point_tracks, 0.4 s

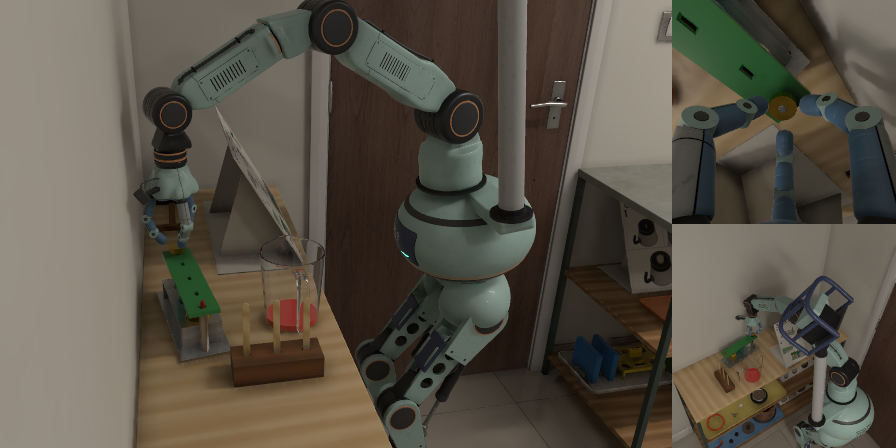R -312 25 1311, -3 91 41, -59 -34 73, 34, tips 0 -25 146, 22 12 147, -21 13 147. Base. Camera 697, 3 -91 -41
0: (170.9, 177.7, 1.262)
1: (180.9, 240.7, 1.291)
2: (169.2, 230.7, 1.331)
3: (0.000, -0.025, 0.146)
4: (0.022, 0.012, 0.147)
5: (-0.021, 0.013, 0.147)
base: (0.000, 0.000, 0.000)

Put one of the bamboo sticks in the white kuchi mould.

0: (185.6, 172.9, 1.227)
1: (193.5, 235.8, 1.266)
2: (180.9, 227.5, 1.293)
3: (0.000, -0.021, 0.146)
4: (0.017, 0.010, 0.146)
5: (-0.016, 0.009, 0.146)
